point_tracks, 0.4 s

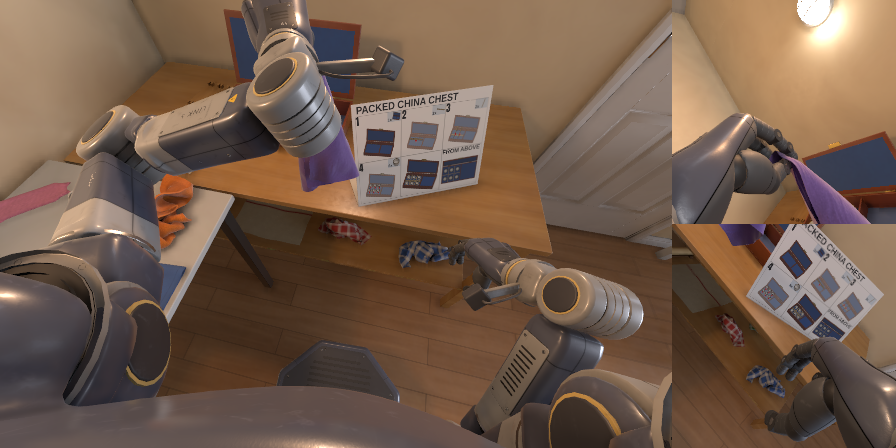R 258 102 533, 0 52 86, -10 -85 51, 46, tips 14 16 124, 24 77 125, 7 77 125, -10 40 66, -21 39 60. L -62 -281 398, -9 -32 94, 19 92 33, 0, tips 16 -52 120, 26 -58 126, 4 -46 121, -10 -43 56, -22 -41 51. Base. Head 9 59. Camera 1477, 0 -52 -86
0: (491.7, 247.3, 0.431)
1: (467.4, 288.8, 0.516)
2: (456.0, 258.2, 0.550)
3: (0.014, 0.016, 0.124)
4: (0.024, 0.077, 0.125)
5: (0.007, 0.077, 0.125)
6: (-0.010, 0.040, 0.066)
7: (-0.021, 0.039, 0.060)
10: (287.9, 1.2, 0.285)
11: (295.6, 46.2, 0.402)
12: (292.4, 31.0, 0.395)
13: (0.016, -0.052, 0.120)
14: (0.026, -0.058, 0.126)
15: (0.004, -0.046, 0.121)
16: (-0.010, -0.043, 0.056)
17: (-0.022, -0.041, 0.051)
base: (0.000, 0.000, 0.000)
head: (0.157, 1.024)

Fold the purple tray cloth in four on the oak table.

0: (491.1, 246.9, 0.431)
1: (467.0, 288.6, 0.516)
2: (455.6, 257.9, 0.550)
3: (0.015, 0.017, 0.124)
4: (0.024, 0.076, 0.125)
10: (287.4, 1.2, 0.286)
11: (295.3, 46.2, 0.403)
12: (292.1, 31.1, 0.396)
13: (0.019, -0.069, 0.111)
14: (0.021, -0.041, 0.118)
15: (0.005, -0.042, 0.118)
16: (-0.011, -0.043, 0.056)
17: (-0.021, -0.041, 0.051)
base: (0.014, 0.119, 0.032)
